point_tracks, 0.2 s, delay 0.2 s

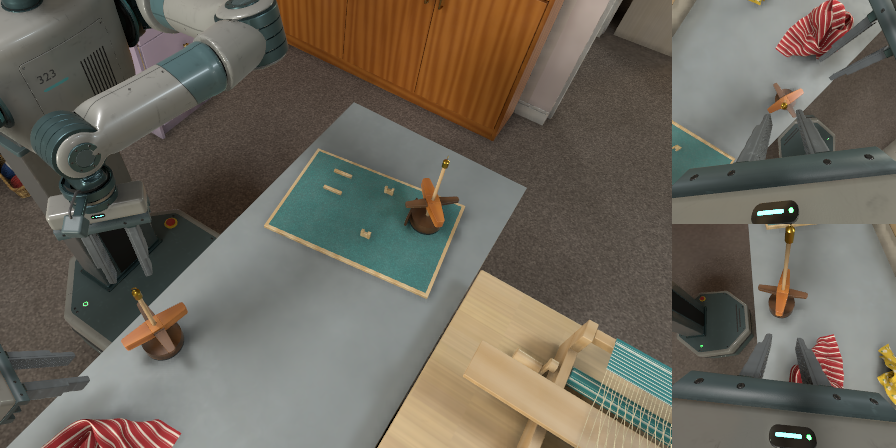R -447 249 844, 37 19 91, 66 63 -40, 44. L -342 76 823, -1 69 73, -96 21 -21, 45. Base. Camera 998, 6 -57 -82
0: (1.6, 376.5, 0.735)
1: (62.6, 356.2, 0.857)
2: (79.5, 384.6, 0.831)
10: (104.5, 218.9, 0.736)
11: (107.7, 273.6, 0.817)
12: (148.6, 264.6, 0.830)
base: (0.000, 0.000, 0.000)

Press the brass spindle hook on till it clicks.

0: (1.9, 375.8, 0.735)
1: (62.9, 355.7, 0.857)
2: (79.7, 384.1, 0.831)
10: (115.8, 163.6, 0.773)
11: (117.6, 221.0, 0.854)
12: (156.6, 213.2, 0.868)
